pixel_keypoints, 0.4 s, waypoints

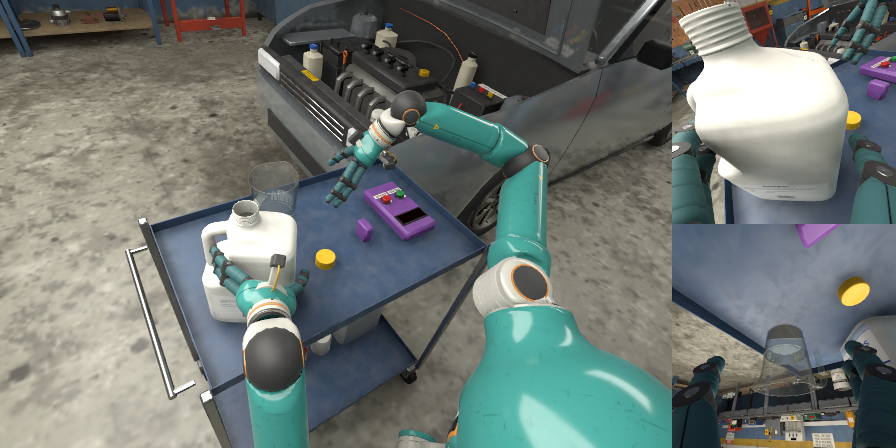R -6 -107 853, -66 55 52, 3 71 -70, 126, tips 0 -75 145, 12 74 146, -12 74 146. L -131 76 639, -24 -36 90, 91 23 34, 126, tips 0 80 143, 12 -86 140, -12 -77 145. Camera 676, 10 -70 -70

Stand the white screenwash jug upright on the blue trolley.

R532382500496406497498460503t500500500i500500500m500500500 L431620495464574494386552497t500500500i500507504m500498499
